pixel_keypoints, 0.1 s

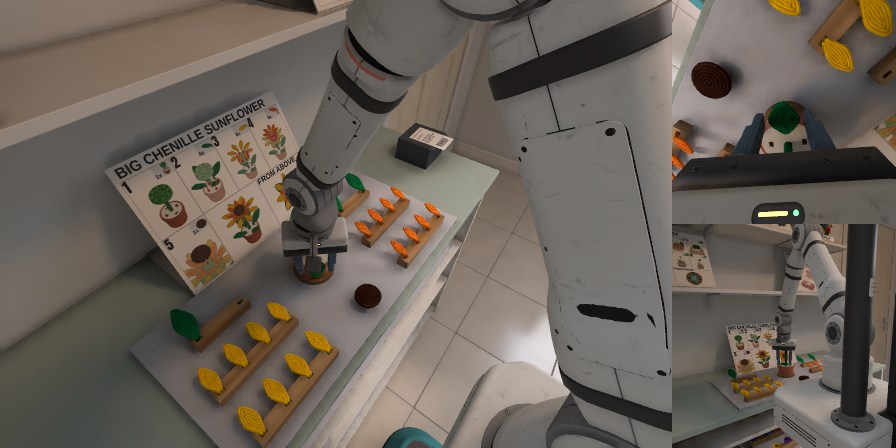R -40 82 685, -3 62 78, -99 7 -9, 49. Base. Camera 644, 2 -70 -71

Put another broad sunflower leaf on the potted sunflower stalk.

R478503493 B500500500
